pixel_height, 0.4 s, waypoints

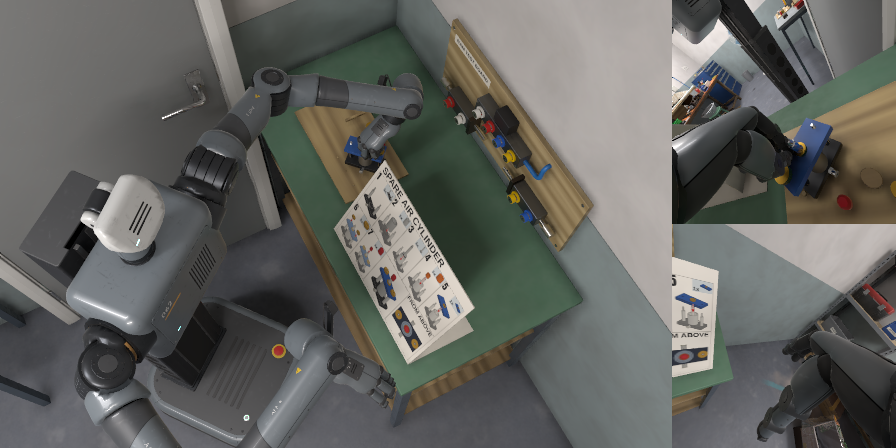R 3 1449 290, 0 100 0, 91 0 -41, 96, tips 17 -13 122, 29 106 124, 6 107 125, -18 107 121. L 36 1639 943, 1 100 0, 76 0 65, 0, tips 19 -46 119, 24 -55 124, 6 -48 120, -14 -43 56. Camera 1745, -3 91 40, 100 4 0

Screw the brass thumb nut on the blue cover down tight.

R363376295 L370149105500500500500t499496500i499508499m500499502r500502509
